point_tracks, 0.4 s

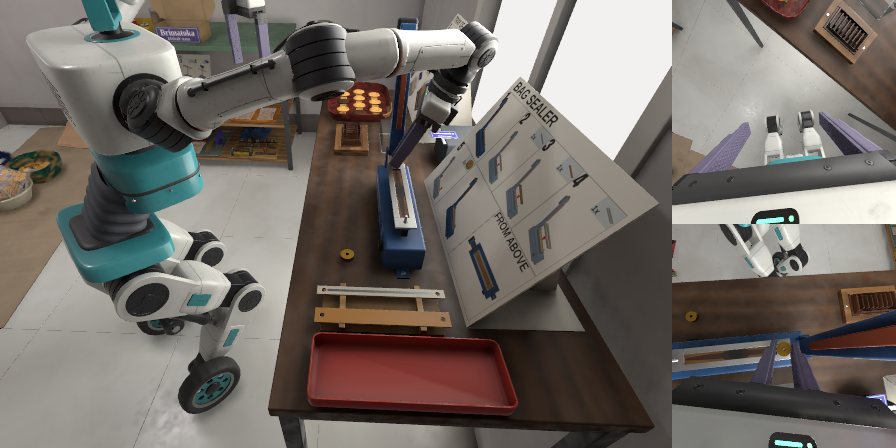R 138 -148 779, -39 61 69, 27 -63 72, 25. L -226 -426 927, -1 75 66, 67 49 -56, 128. Base. Camera 504, 1 -75 -66
0: (427.2, 112.4, 0.697)
1: (395.0, 162.1, 0.763)
2: (397.9, 152.1, 0.796)
10: (242.8, 11.3, 0.848)
11: (265.8, 70.1, 0.886)
12: (236.1, 56.8, 0.968)
base: (0.000, 0.000, 0.000)

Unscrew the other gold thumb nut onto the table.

0: (424.8, 115.4, 0.684)
1: (390.1, 162.6, 0.761)
2: (403.6, 151.7, 0.797)
10: (242.8, 11.3, 0.848)
11: (265.9, 70.1, 0.886)
12: (236.2, 56.8, 0.968)
